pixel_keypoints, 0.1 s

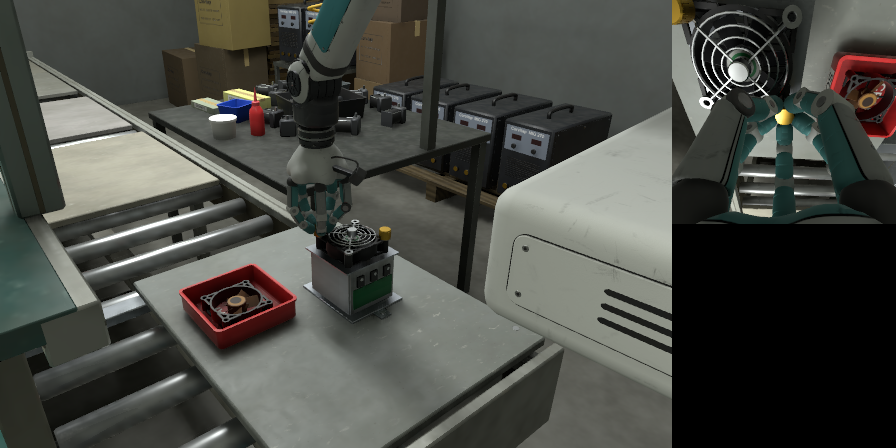R -29 0 952, 2 90 44, -98 -8 19, 15, tips 0 -15 146, 15 -6 146, 9 13 146, -9 13 146, -14 -5 146. Base. Camera 566, -1 -90 -44

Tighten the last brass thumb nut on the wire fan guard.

R479403501487500500477498500t500512494i483509489m489484489r508485490l518506489 B500500500
